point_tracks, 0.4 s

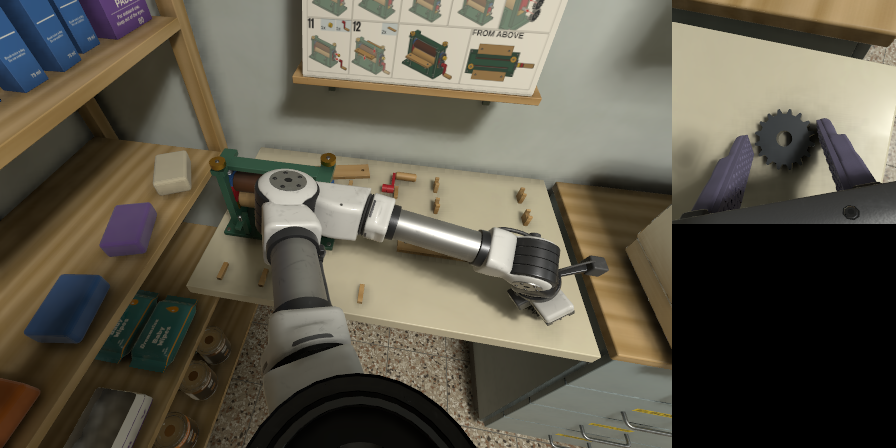R 396 150 636, 53 42 74, 29 73 -62, 55. Base. Head 10 50. Camera 604, 0 -65 -76
0: (535.5, 283.0, 0.548)
1: (527.9, 284.4, 0.659)
2: (554.3, 318.4, 0.613)
base: (0.000, 0.000, 0.000)
head: (0.183, 0.868)

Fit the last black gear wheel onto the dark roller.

0: (535.7, 284.6, 0.552)
1: (534.8, 294.1, 0.652)
2: (547.0, 309.9, 0.630)
head: (0.181, 0.868)
